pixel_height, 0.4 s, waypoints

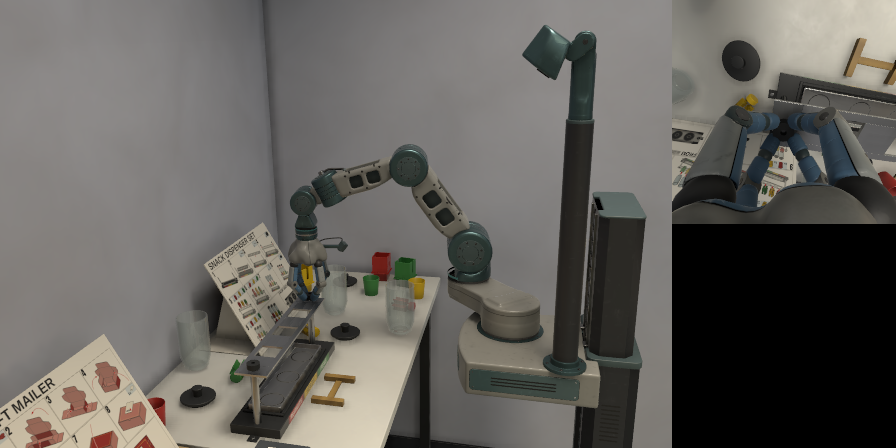R -99 675 1673, 0 100 0, -77 0 -64, 22, tips 0 -21 157, 20 0 158, 0 20 157, -21 0 158. Base. Camera 851, -1 28 96, 100 4 0

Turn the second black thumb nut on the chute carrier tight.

R309292177500608500485t500519490i470500482m500472483r530500482 B500500500
